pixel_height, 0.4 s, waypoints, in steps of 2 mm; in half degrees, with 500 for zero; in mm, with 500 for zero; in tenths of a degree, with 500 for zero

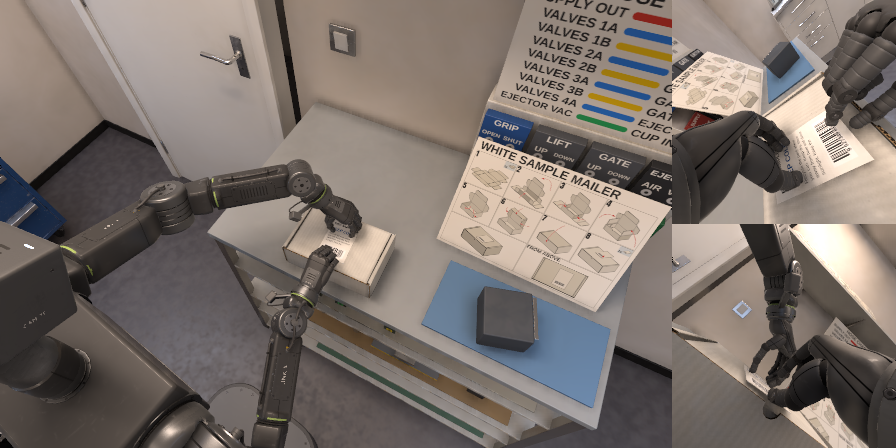R -67 914 506, 38 57 73, 26 -82 51, 10, tips 13 23 105, 13 53 106, 6 37 62, -8 34 55, -18 33 50. L -30 926 580, 1 100 0, -96 0 26, 36, tips 13 -15 104, 18 -64 106, 4 -64 105, -11 -64 102, -23 -66 91. Base. Camera 1838, -4 84 55, 100 5 0

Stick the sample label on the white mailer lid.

R323262472499499501497t499503500m500500501r500500500l500500499 L338234461500500501502t500500500i499499501m499496502r500500500l500500500 B500500500
